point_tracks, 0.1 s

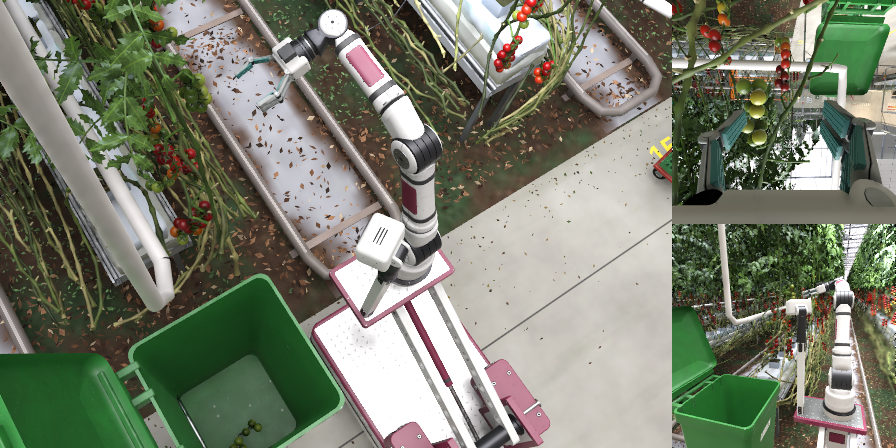R -203 -321 1593, -80 60 1, 58 78 -24, 93. Camera 2789, 10 -37 -92
0: (290.3, 58.2, 1.592)
1: (237.3, 71.3, 1.607)
2: (263.2, 105.8, 1.580)

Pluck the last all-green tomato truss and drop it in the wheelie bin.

0: (287.2, 42.6, 1.585)
1: (232.6, 50.6, 1.595)
2: (255.1, 86.3, 1.564)
